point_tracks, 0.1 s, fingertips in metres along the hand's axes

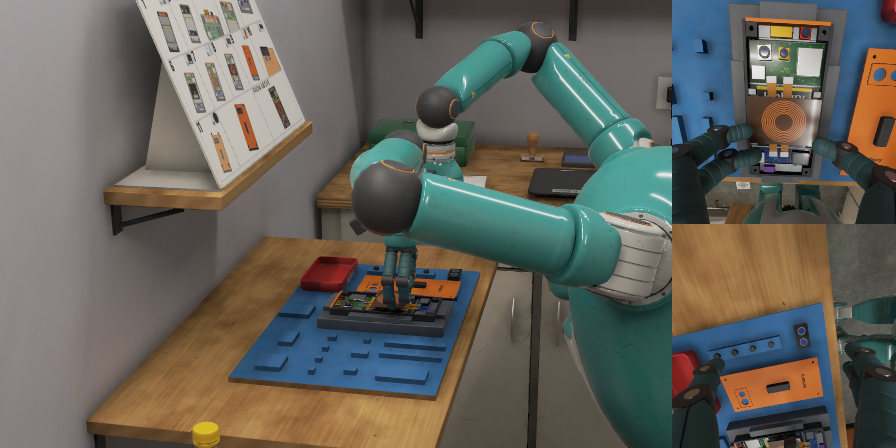R 175 27 1944, 2 95 31, 91 10 -39, 126, tips 0 -75 146, 12 74 147, -12 74 147. L 107 115 1776, 2 95 30, 24 -30 92, 54, tips 0 37 134, 12 -39 136, -12 -29 130. Base. Camera 1602, -2 -95 -30
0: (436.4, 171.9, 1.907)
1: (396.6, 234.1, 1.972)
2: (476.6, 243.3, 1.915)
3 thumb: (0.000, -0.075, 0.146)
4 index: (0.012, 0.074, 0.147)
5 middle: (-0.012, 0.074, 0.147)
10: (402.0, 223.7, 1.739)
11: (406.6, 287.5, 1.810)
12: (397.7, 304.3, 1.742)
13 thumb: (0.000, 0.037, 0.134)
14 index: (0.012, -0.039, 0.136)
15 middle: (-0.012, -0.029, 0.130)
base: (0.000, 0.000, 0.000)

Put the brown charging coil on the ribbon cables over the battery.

10: (402.1, 226.8, 1.740)
11: (405.7, 292.0, 1.804)
12: (398.7, 305.6, 1.750)
13 thumb: (0.000, 0.033, 0.133)
14 index: (0.012, -0.033, 0.135)
